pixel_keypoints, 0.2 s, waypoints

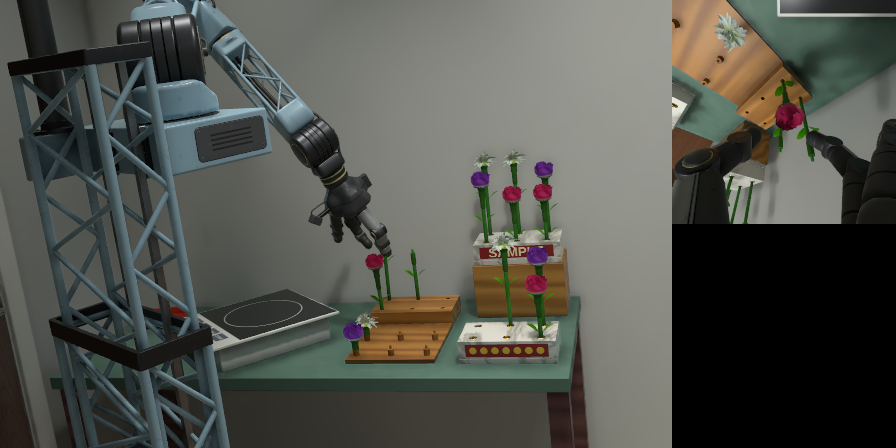R 87 45 1962, 48 79 39, -44 -17 88, 60, tips 0 -43 176, 30 124 158, 0 41 178, -30 125 157. Camera 666, -13 -97 -21

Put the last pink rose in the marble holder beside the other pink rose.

R512466500546534500529524500t500500500i500501499m500500500r500500500
